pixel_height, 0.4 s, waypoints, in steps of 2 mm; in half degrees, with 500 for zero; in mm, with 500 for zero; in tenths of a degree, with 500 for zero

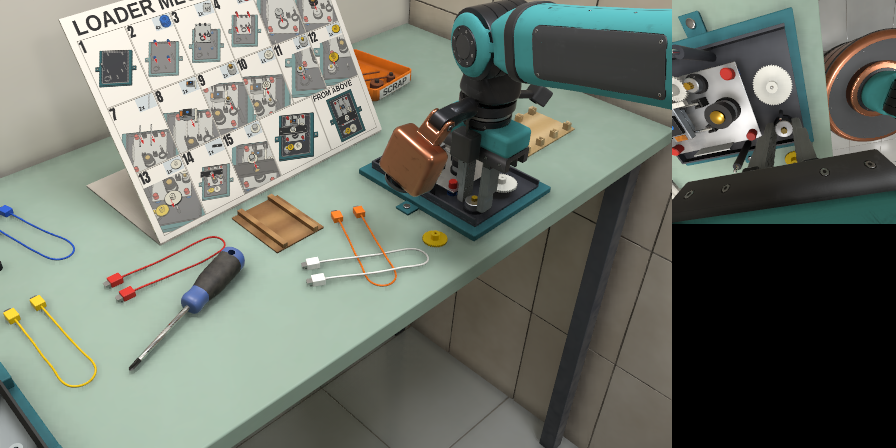R 184 578 819, 0 100 0, 67 0 -74, 23. Base. Camera 1460, 0 61 80, 100 0 0

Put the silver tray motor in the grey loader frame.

R474196441500499500515 B500500500
